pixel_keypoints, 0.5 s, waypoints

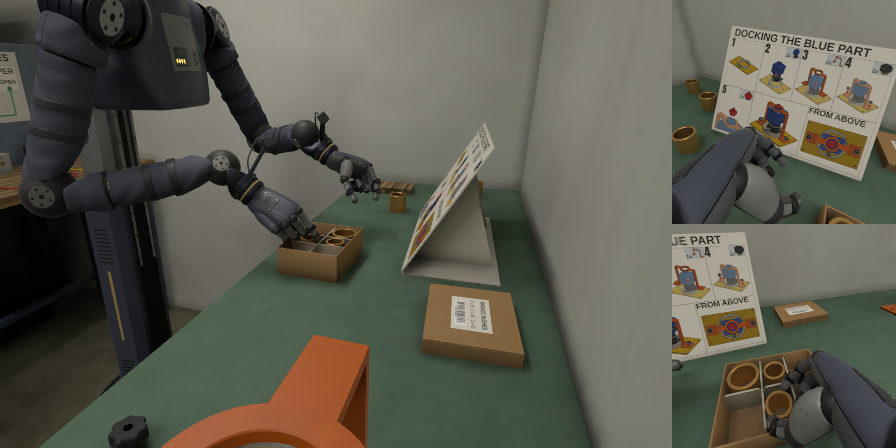R -62 20 890, 48 61 63, 64 26 -73, 22, tips 16 22 124, 15 73 125, 6 44 66, -10 41 58, -22 41 52. L 69 -65 986, 23 91 -35, -95 12 -30, 23, tips 16 -20 124, 15 -73 125, 6 -44 74, -10 -40 66, -22 -39 60. Base. Camera 385, -1 -94 -34

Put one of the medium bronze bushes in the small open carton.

R466438425486491441503499438t500500500i500500500m500499506r500499506l501499506 L527382572528443573549439578t499511500i500488500m500500500l500500500
